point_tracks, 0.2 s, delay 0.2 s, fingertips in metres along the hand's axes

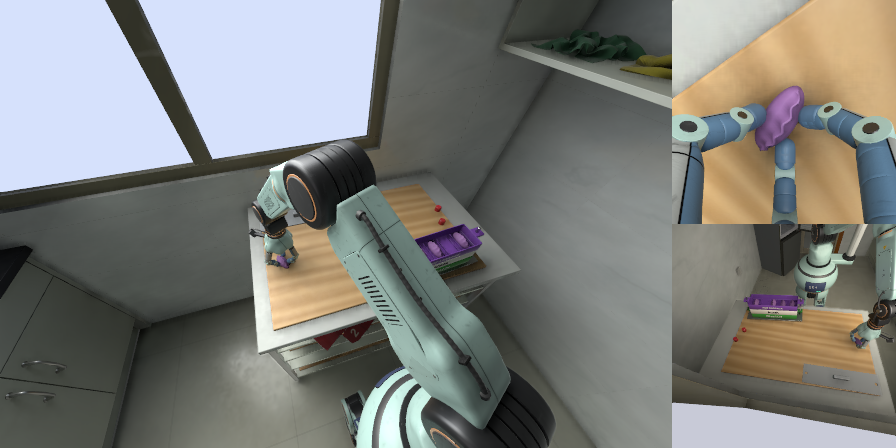R -185 124 818, -2 66 75, 71 -52 48, 28, tips 0 -24 146, 19 11 145, -16 11 145. Base. Camera 1552, 0 -65 -76
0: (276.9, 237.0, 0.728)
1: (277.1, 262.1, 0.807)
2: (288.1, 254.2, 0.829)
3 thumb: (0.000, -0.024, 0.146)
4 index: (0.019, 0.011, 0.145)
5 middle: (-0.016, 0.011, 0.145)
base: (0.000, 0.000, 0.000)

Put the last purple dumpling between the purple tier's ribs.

0: (279.0, 226.5, 0.691)
1: (281.1, 252.5, 0.773)
2: (289.0, 247.1, 0.788)
3 thumb: (0.000, -0.018, 0.145)
4 index: (0.018, 0.008, 0.144)
5 middle: (-0.014, 0.006, 0.144)
